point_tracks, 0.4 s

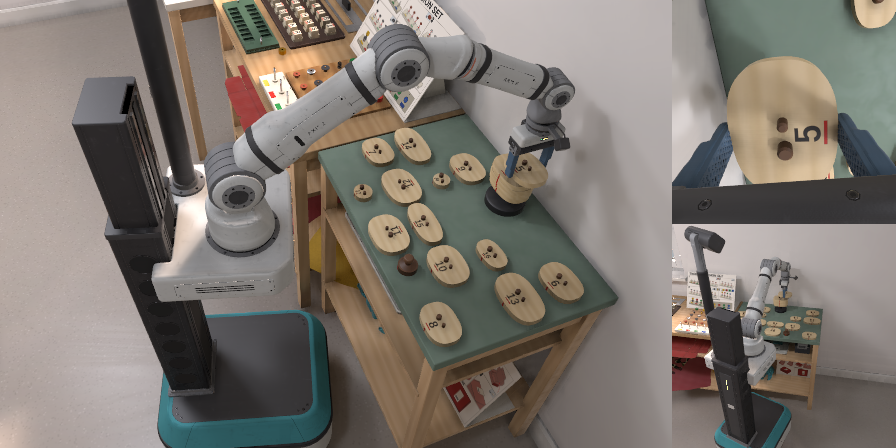R 450 -135 1441, -1 66 75, -94 26 -24, 81. Base. Camera 1156, 1 -65 -76
0: (538.7, 126.5, 1.350)
1: (543.7, 161.0, 1.453)
2: (506.9, 171.1, 1.429)
base: (0.000, 0.000, 0.000)

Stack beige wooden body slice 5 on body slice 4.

0: (530.1, 119.5, 1.382)
1: (533.0, 154.1, 1.484)
2: (501.1, 162.9, 1.461)
